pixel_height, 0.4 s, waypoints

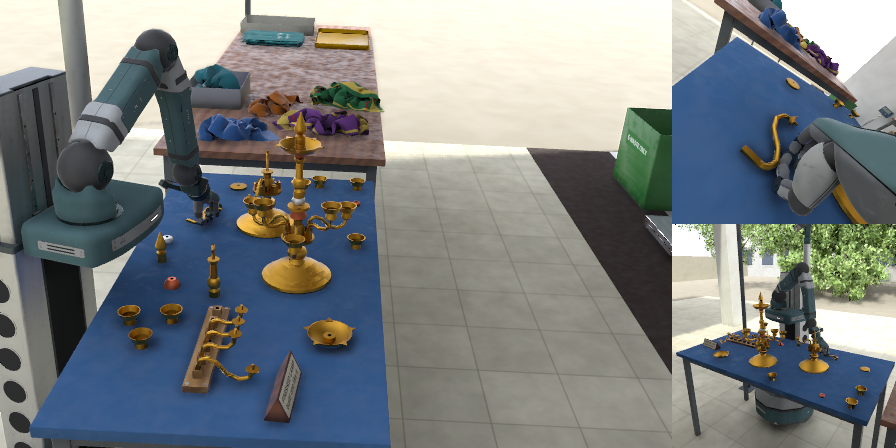R -336 932 1958, -7 100 3, 47 0 88, 0, tips 17 40 106, 19 51 108, 6 44 68. Base. Camera 931, 2 42 91, 100 -4 0

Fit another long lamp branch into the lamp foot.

R191217001511530528501t501502499i501499499m500500500 B500500500
